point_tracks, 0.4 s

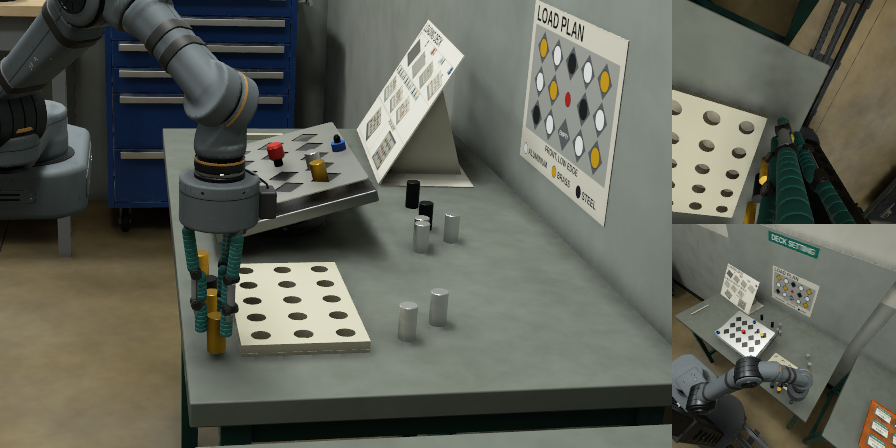R -156 126 1460, -5 94 33, -29 30 -91, 24. Base. Camera 1483, 5 -94 -33
0: (217.5, 233.5, 1.420)
1: (222.2, 313.4, 1.480)
2: (209.0, 326.4, 1.440)
base: (0.000, 0.000, 0.000)

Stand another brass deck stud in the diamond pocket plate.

0: (226.4, 177.2, 1.471)
1: (231.5, 257.9, 1.526)
2: (221.8, 266.6, 1.495)
